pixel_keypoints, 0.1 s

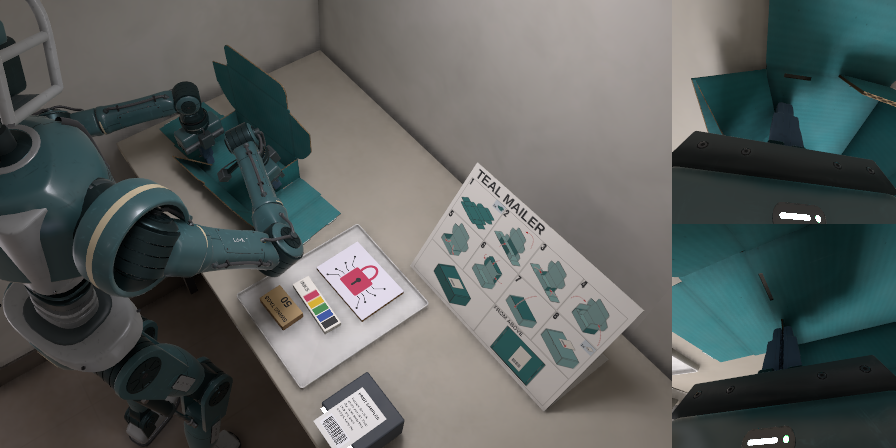R -152 -104 1549, 26 39 88, -64 -62 46, 2. L -331 -170 1621, 9 60 80, 77 -55 33, 0. Base. Camera 1234, -2 -59 -81

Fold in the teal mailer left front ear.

R421403502440440502437436500 L361352501377398501369406500
